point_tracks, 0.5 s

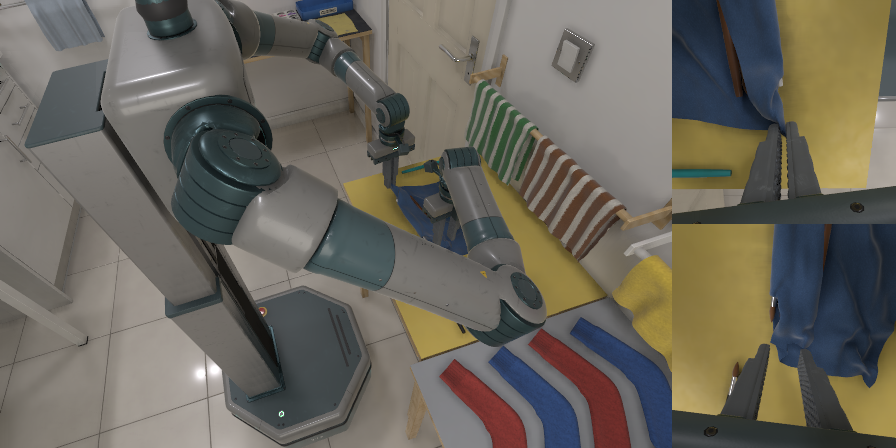R 288 36 990, 10 63 77, 92 -35 17, 32. L 167 -129 1151, 9 63 77, -90 38 -20, 7. Base. Camera 1641, -9 -63 -77
0: (449.4, 206.7, 0.898)
1: (434.5, 240.1, 0.985)
2: (451.6, 233.0, 0.995)
10: (389.9, 151.3, 1.059)
11: (385.1, 183.0, 1.149)
12: (392.7, 179.9, 1.154)
base: (0.000, 0.000, 0.000)

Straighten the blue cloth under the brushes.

0: (432.9, 200.6, 0.920)
1: (419.3, 234.2, 1.007)
2: (436.9, 226.7, 1.017)
10: (389.9, 151.4, 1.059)
11: (385.1, 183.0, 1.149)
12: (392.6, 180.0, 1.154)
